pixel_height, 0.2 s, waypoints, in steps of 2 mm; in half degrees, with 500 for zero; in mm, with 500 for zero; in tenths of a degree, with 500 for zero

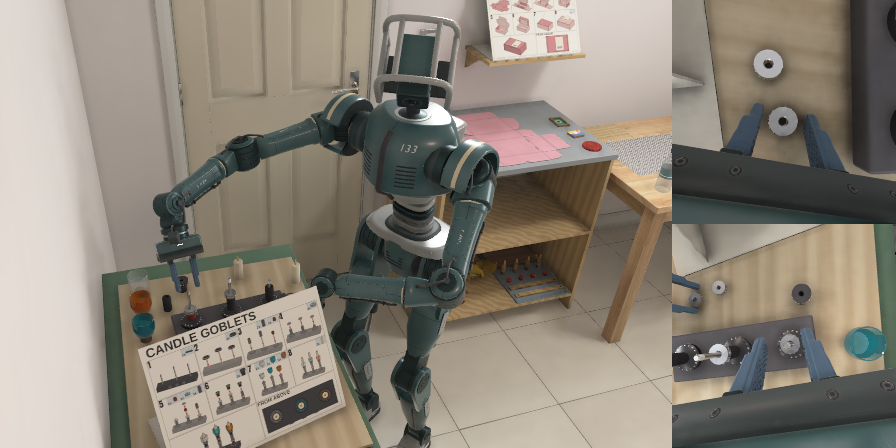R -345 1092 1321, 22 87 -44, -90 1 -44, 38. L -99 1239 1281, -50 86 -9, -20 -1 98, 45. Base. Camera 2115, 2 56 83, 100 -3 0

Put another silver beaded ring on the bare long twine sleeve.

R187284511500499500500 L283339439500500500475 B500500500
